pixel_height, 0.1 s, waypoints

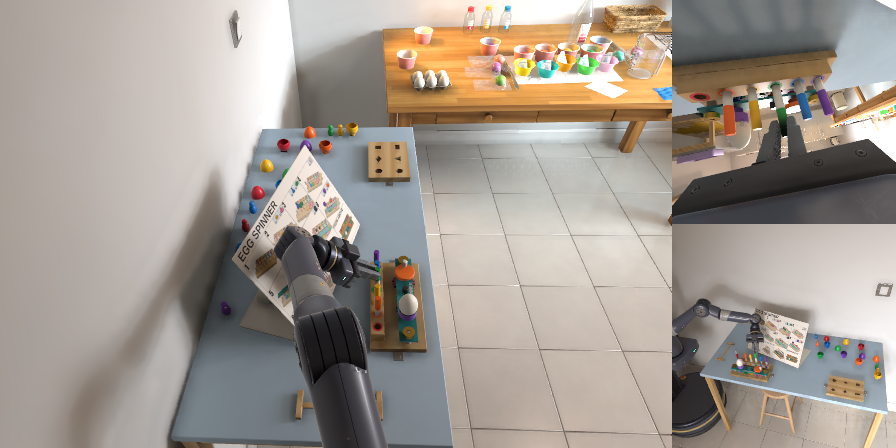R 48 842 694, 76 63 17, -23 1 97, 12. Base. Camera 957, -3 70 71, 100 5 0

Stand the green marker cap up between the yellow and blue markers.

R372275101500500500488 B500500499
